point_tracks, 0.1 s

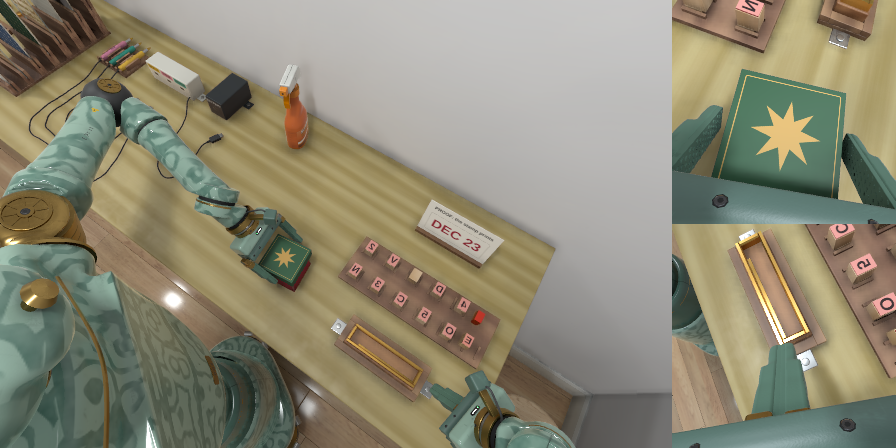R 188 308 655, -37 2 93, 74 -60 31, 0. L -119 79 829, 56 61 56, -46 79 -40, 103. Base. Camera 1734, 1 -44 -90
0: (488.4, 424.8, 0.544)
1: (434.2, 395.8, 0.652)
2: (441.3, 387.6, 0.658)
10: (247.3, 225.8, 0.761)
11: (269.3, 280.0, 0.804)
12: (296.8, 235.5, 0.853)
base: (0.000, 0.000, 0.000)

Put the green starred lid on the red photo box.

0: (488.5, 424.9, 0.543)
1: (434.2, 395.8, 0.652)
2: (441.4, 387.7, 0.658)
10: (246.5, 224.1, 0.756)
11: (268.7, 278.8, 0.798)
12: (296.4, 234.2, 0.848)
